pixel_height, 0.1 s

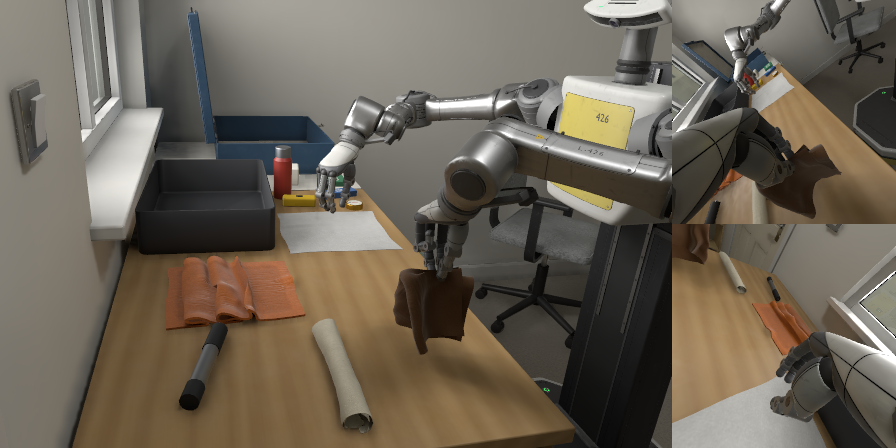R 23 438 1265, 0 100 0, -67 0 -75, 29, tips 15 28 134, 25 73 135, 7 73 135, -11 43 71. L 190 392 820, 0 100 0, 25 0 -97, 0, tips 17 -44 133, 26 -60 135, 7 -60 134, -11 -47 60. Base. Camera 551, 2 36 93, 100 -5 0

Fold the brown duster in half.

R336203113500500500499t500501499i501500500m500499499r500501500 L443275157500501499499t502479491i498511496m499510495r500500500 B500500500
